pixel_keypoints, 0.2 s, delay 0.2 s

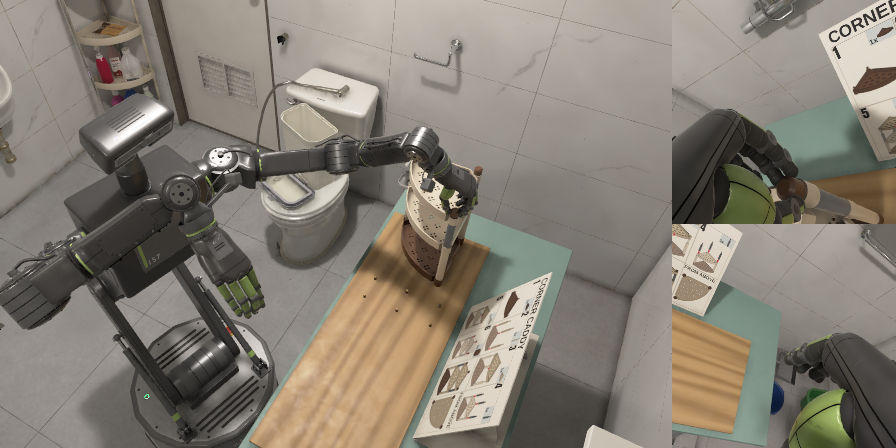R -187 120 1077, -1 66 75, 72 52 -46, 96, tips 15 -12 123, 21 106 124, 4 106 125, -13 107 122, -28 104 102. L 297 -33 1391, 2 65 76, -99 -8 9, 15, tips 14 -30 124, 21 -60 125, 4 -61 126, -13 -54 122, -28 -57 110. Base. Camera 1338, 0 -66 -75

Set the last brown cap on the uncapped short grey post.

R394533500384566500422618500 L625427499610477499627479499t500502500i500499500m500499500r500499500l500499500 B500500500
